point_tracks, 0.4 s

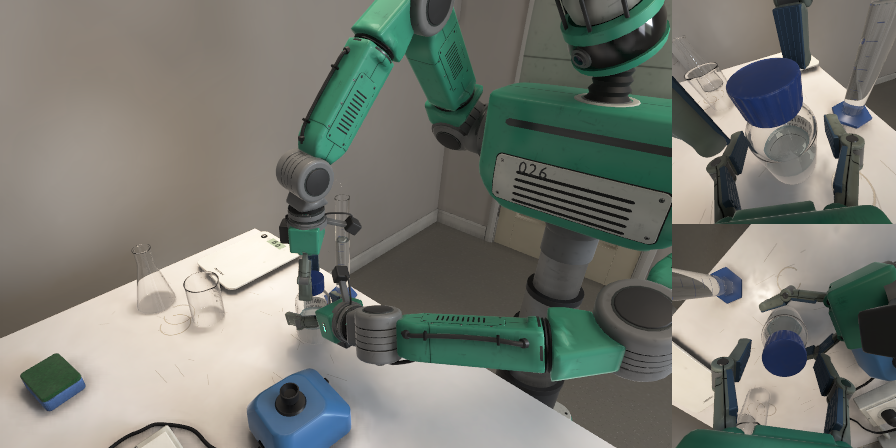R -50 108 781, 1 87 50, -12 50 -86, 75. L -46 165 815, -51 -1 86, 82 -30 49, 88. Base. Camera 611, -2 -87 -49
0: (306.1, 225.1, 0.721)
1: (312.8, 265.1, 0.822)
2: (304.1, 296.1, 0.741)
10: (344.2, 319.2, 0.712)
11: (334.3, 295.7, 0.842)
12: (287.9, 317.8, 0.789)
base: (0.000, 0.000, 0.000)

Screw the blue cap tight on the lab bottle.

0: (305.1, 209.9, 0.706)
1: (312.1, 252.6, 0.807)
2: (303.1, 282.8, 0.725)
10: (355.6, 322.6, 0.682)
11: (343.7, 297.7, 0.812)
12: (296.1, 320.7, 0.759)
